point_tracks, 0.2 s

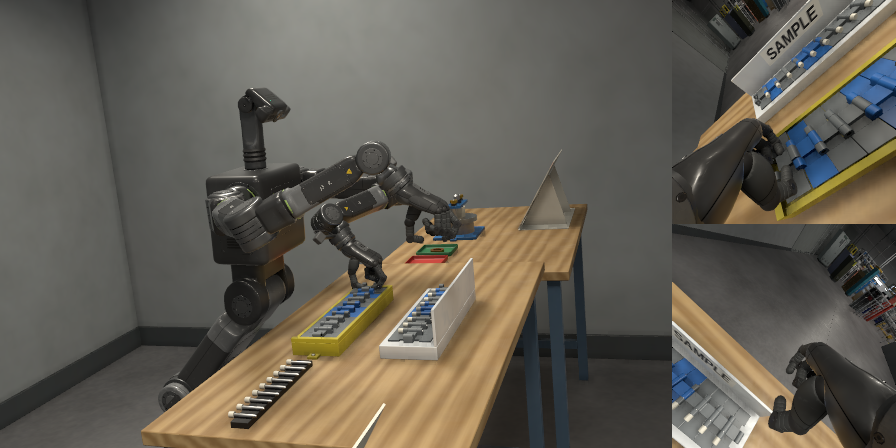R 203 43 1590, 11 98 18, 98 -7 -20, 21, tips 17 22 106, 17 73 107, 6 44 74, -10 40 66, -22 39 60. L 89 178 2018, 12 97 20, -92 3 40, 8, tips 18 -30 107, 18 -62 108, 7 -45 63, -10 -43 56, -22 -42 51. Base. Camera 580, -11 -98 -18
0: (427.3, 187.2, 1.568)
1: (422.3, 244.4, 1.594)
2: (442.1, 243.1, 1.585)
3: (0.017, 0.022, 0.106)
4: (0.017, 0.073, 0.107)
5: (0.006, 0.044, 0.074)
6: (-0.010, 0.040, 0.066)
7: (-0.022, 0.039, 0.060)
10: (363.2, 246.3, 1.994)
11: (363.4, 290.0, 2.024)
12: (373.3, 290.0, 2.012)
13: (0.018, -0.030, 0.107)
14: (0.018, -0.062, 0.108)
15: (0.007, -0.045, 0.063)
16: (-0.010, -0.043, 0.056)
17: (-0.022, -0.042, 0.051)
base: (0.000, 0.000, 0.000)

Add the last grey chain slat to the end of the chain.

0: (427.2, 187.3, 1.568)
1: (422.1, 244.5, 1.594)
2: (442.1, 243.2, 1.585)
3: (0.017, 0.021, 0.106)
6: (-0.010, 0.040, 0.067)
7: (-0.021, 0.040, 0.059)
10: (364.6, 247.1, 1.997)
11: (365.2, 291.0, 2.022)
12: (372.2, 291.2, 2.014)
13: (0.017, -0.035, 0.105)
14: (0.020, -0.055, 0.105)
